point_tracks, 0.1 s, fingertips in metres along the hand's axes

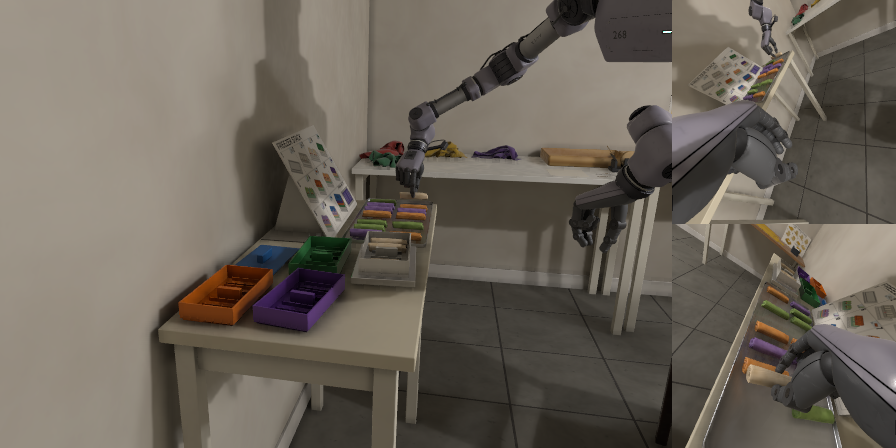R 250 -102 1728, -1 97 26, -49 22 -85, 6, tips 15 31 124, 22 61 125, 5 43 69, -11 40 61, -27 38 55. L 507 36 1038, -2 95 32, 49 29 -82, 22, tips 15 -28 124, 22 -65 126, 5 -65 125, -11 -40 66, -27 -38 59. Base. Camera 455, 0 -96 -29
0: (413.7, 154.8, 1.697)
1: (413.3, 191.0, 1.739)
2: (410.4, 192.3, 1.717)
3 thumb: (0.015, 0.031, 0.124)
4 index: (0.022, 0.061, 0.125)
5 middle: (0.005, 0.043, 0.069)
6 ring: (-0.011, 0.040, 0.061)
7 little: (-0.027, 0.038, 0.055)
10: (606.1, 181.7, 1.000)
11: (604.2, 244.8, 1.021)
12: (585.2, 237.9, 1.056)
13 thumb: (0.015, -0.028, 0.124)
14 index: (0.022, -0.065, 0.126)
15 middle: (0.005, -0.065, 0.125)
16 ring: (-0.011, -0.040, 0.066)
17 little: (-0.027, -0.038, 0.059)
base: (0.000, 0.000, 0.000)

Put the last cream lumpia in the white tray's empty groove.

0: (411.3, 156.3, 1.630)
1: (410.8, 194.0, 1.670)
2: (408.5, 195.2, 1.653)
3 thumb: (0.016, 0.036, 0.123)
4 index: (0.022, 0.056, 0.124)
5 middle: (0.005, 0.043, 0.067)
6 ring: (-0.011, 0.040, 0.058)
7 little: (-0.027, 0.039, 0.054)
10: (606.5, 181.6, 0.998)
11: (604.5, 244.8, 1.020)
12: (585.8, 238.1, 1.054)
13 thumb: (0.016, -0.028, 0.124)
16 ring: (-0.012, -0.040, 0.066)
